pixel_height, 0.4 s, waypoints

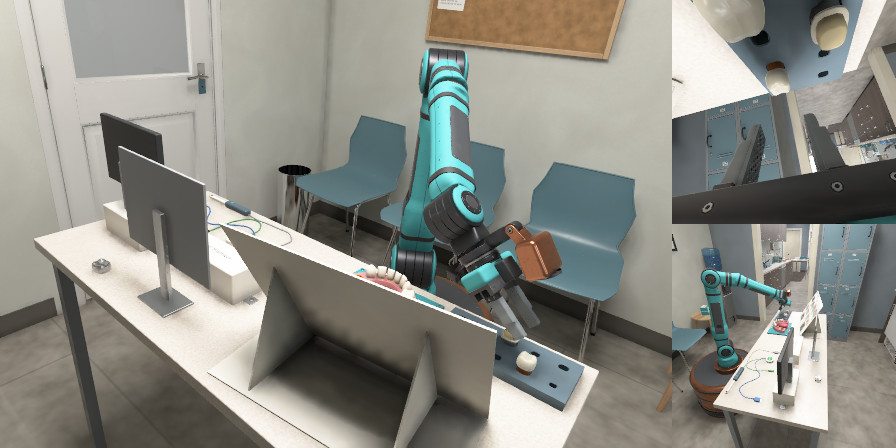R 352 465 642, 54 65 -54, 71 0 70, 42. Base. Camera 569, 3 42 91, 100 -7 0

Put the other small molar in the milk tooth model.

R531342078500490499500
